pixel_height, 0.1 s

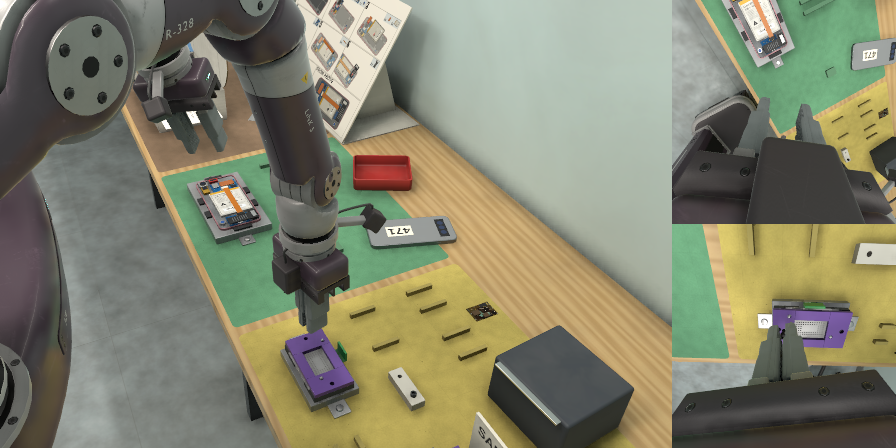R -28 604 601, 2 100 1, 62 0 -79, 6. L -183 452 799, 23 95 23, 96 -19 -19, 33. Base. Camera 674, 0 60 80, 100 0 0

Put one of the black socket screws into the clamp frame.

R303316065500488501494 L204140222500500500500 B500500500
